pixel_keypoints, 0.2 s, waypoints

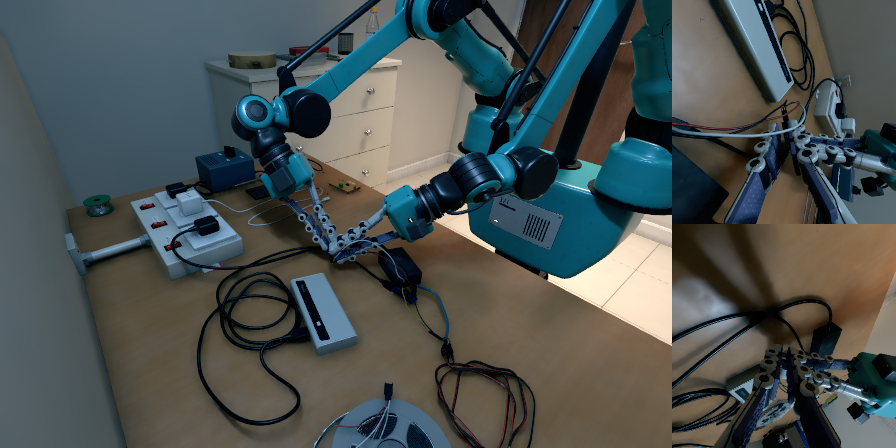R -17 26 670, 52 84 14, 84 -47 -27, 7. L 11 48 647, -84 48 27, -55 -70 -46, 12. Camera 429, 1 -85 -53

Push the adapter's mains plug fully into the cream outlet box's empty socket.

R456438500484524500496514500 L578477486514517486523534487
